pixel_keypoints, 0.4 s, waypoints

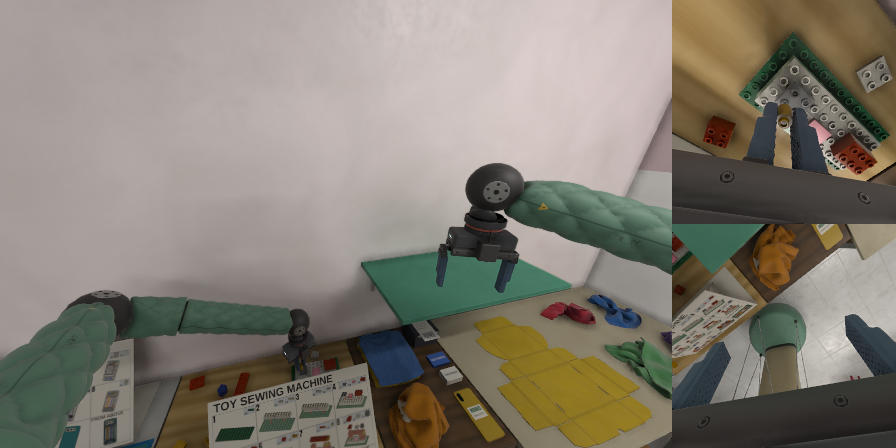R 290 128 487, 0 94 35, 99 6 -16, 110. L -135 534 850, 0 93 36, 75 -24 62, 14. Base. Camera 874, 0 -93 -36

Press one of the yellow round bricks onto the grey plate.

R644510500600582500664591500 L462674502467707497462711507 B500500500
